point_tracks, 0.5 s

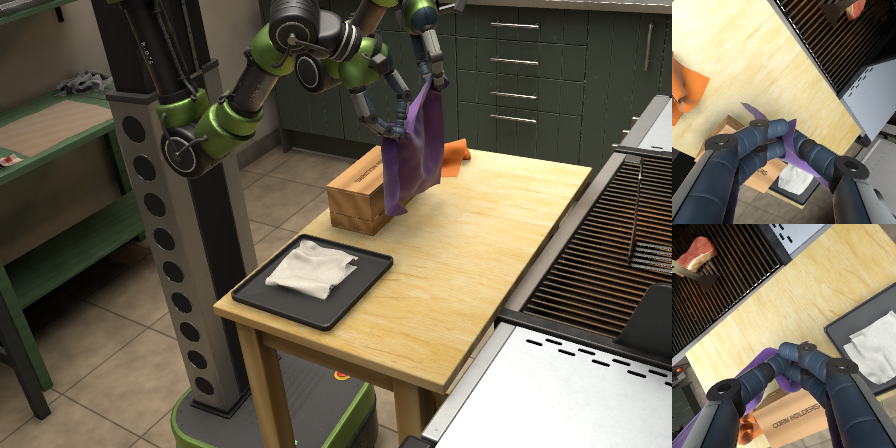R 97 -155 1142, 46 83 31, -82 53 -22, 0, tips 0 -4 145, 12 4 146, -12 5 147. L 178 -254 1252, 27 95 16, 5 15 -99, 0, tips 0 9 145, 12 -4 144, -12 -4 144. Base. Camera 687, -11 -85 -51
0: (362.2, 59.6, 1.104)
1: (400.3, 123.8, 1.144)
2: (390.4, 130.1, 1.140)
3: (0.000, -0.004, 0.145)
4: (0.012, 0.004, 0.146)
5: (-0.012, 0.005, 0.147)
10: (418.8, 11.4, 1.233)
11: (437.1, 78.9, 1.242)
12: (434.9, 79.4, 1.262)
13: (0.000, 0.009, 0.145)
14: (0.012, -0.004, 0.144)
15: (-0.012, -0.004, 0.144)
base: (0.000, 0.000, 0.000)

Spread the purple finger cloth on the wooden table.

0: (366.0, 82.5, 1.113)
1: (403.5, 145.8, 1.152)
2: (392.7, 151.6, 1.152)
3: (0.000, 0.029, 0.121)
4: (0.012, -0.021, 0.131)
5: (-0.012, -0.023, 0.131)
10: (413.5, 27.2, 1.244)
11: (433.3, 93.3, 1.251)
12: (431.4, 93.9, 1.270)
13: (0.000, 0.008, 0.145)
14: (0.012, -0.003, 0.144)
15: (-0.012, -0.002, 0.143)
